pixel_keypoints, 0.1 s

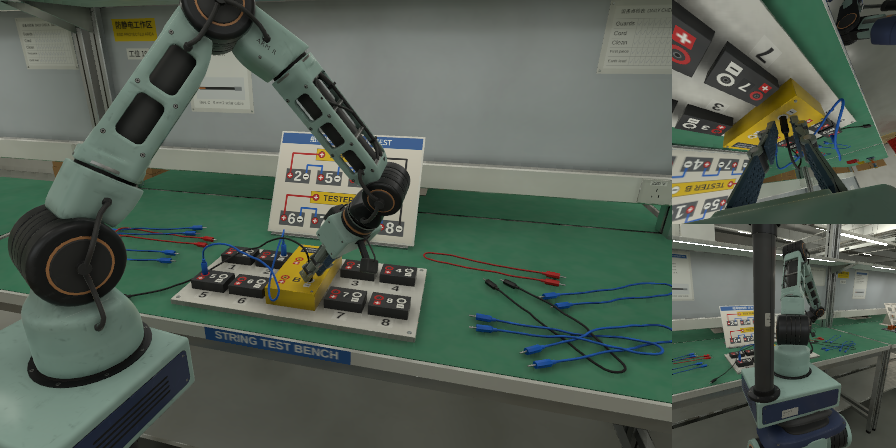R -44 94 901, -45 54 71, -71 27 -65, 25. Base. Camera 1357, -1 -93 -37

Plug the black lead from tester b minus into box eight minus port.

R507509481490550486472562481
